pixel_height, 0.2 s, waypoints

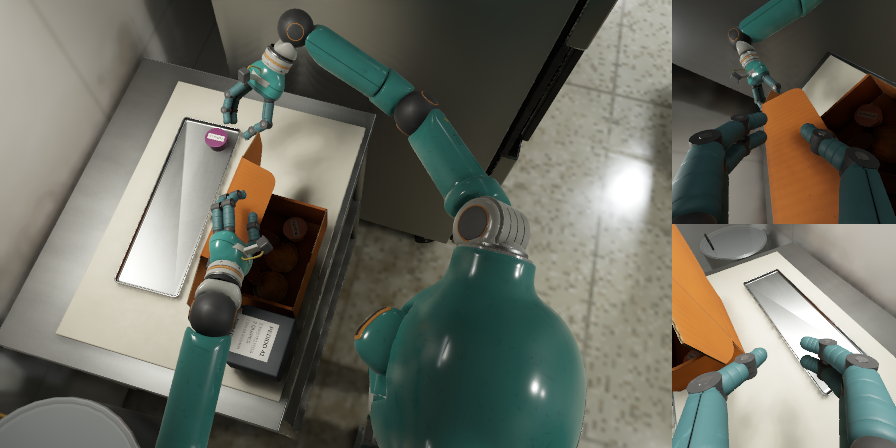R -195 1008 654, -53 67 -52, -70 -1 71, 36, tips 0 -27 145, 12 26 146, -12 26 146. L -159 921 418, 9 37 92, 45 81 -37, 36, tips 0 27 146, 12 -26 146, -12 -27 146. Base. Camera 1186, 1 92 39, 100 -1 0

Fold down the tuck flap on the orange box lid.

R239124178500500500501t500500500i500500500m500500500 L243208266500500500501t500502500i500500500m500500500 B500500500
